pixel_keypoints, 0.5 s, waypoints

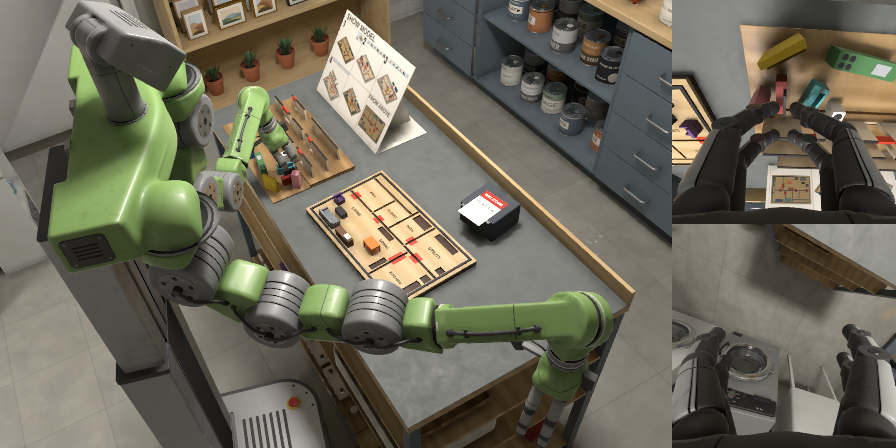R 371 307 1112, 10 68 73, 60 -62 50, 126, tips 18 -74 147, 18 74 147, -18 74 147, -18 -74 147. L -147 -190 1930, 30 56 77, -48 -61 63, 10, tips 18 13 147, 18 -13 147, -18 -12 146, -18 12 146. Base. Camera 1353, -10 -68 -73

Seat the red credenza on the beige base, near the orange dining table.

R724710500 L438374513450408514456418511t500501499i500500500m500498500r500502500 B500500500
